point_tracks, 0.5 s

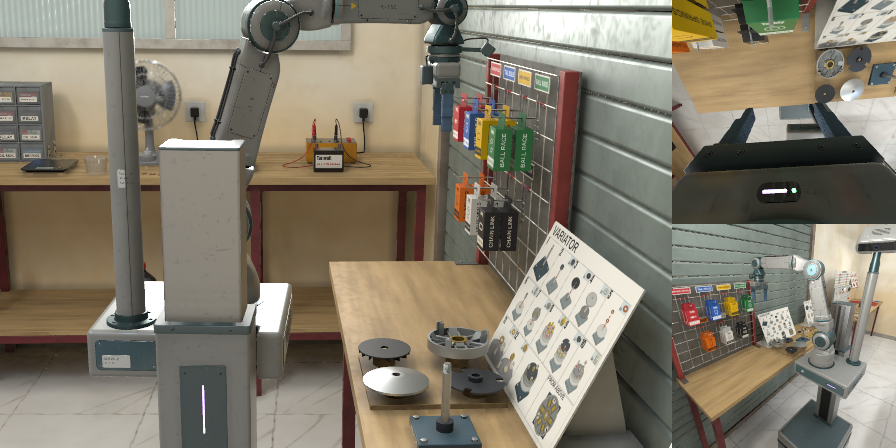R 214 -205 1769, 0 97 24, 6 24 -97, 86. Base. Camera 674, 1 -97 -24
0: (443.0, 61.0, 1.740)
1: (436.6, 118.0, 1.820)
2: (445.7, 124.8, 1.717)
base: (0.000, 0.000, 0.000)

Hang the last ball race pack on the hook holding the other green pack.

done
